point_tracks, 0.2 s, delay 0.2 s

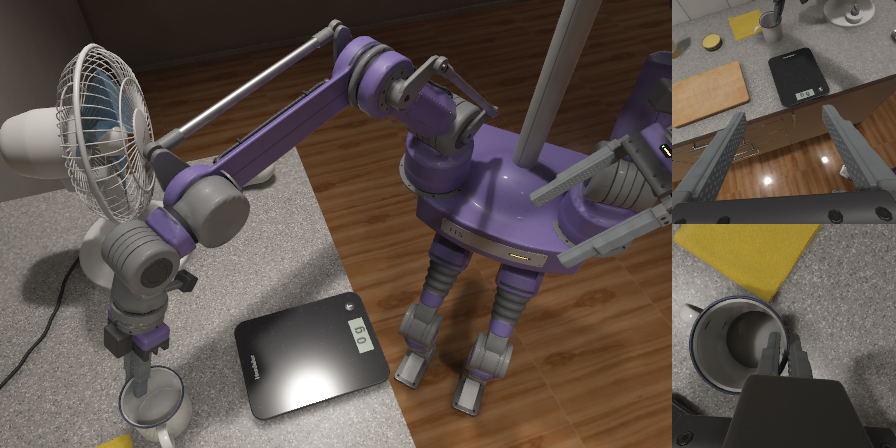R -288 232 760, -23 81 54, -77 -49 41, 8. L 246 1 589, -73 50 47, -9 -74 66, 80. Camera 797, -1 -63 -78
0: (137.5, 325.2, 0.695)
1: (141.3, 389.6, 0.754)
2: (129.5, 377.7, 0.766)
10: (664.4, 164.6, 0.532)
11: (539.6, 192.5, 0.622)
12: (572.2, 259.3, 0.555)

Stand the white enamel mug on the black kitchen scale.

0: (137.0, 322.5, 0.691)
1: (139.1, 385.3, 0.752)
2: (130.5, 376.7, 0.760)
10: (663.9, 164.8, 0.532)
11: (539.2, 192.7, 0.622)
12: (571.7, 259.5, 0.555)
